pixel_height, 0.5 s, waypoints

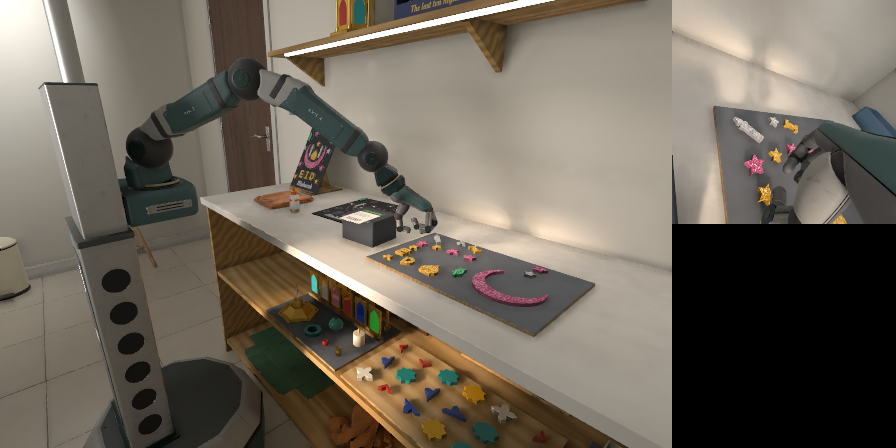R 203 330 885, 0 100 4, 98 1 -22, 11, tips 17 29 106, 18 65 108, 6 44 74. Base. Camera 379, -1 32 95, 100 2 0

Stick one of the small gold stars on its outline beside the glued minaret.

R413249008500501499501t500500500i499500499m500500500 B500500500
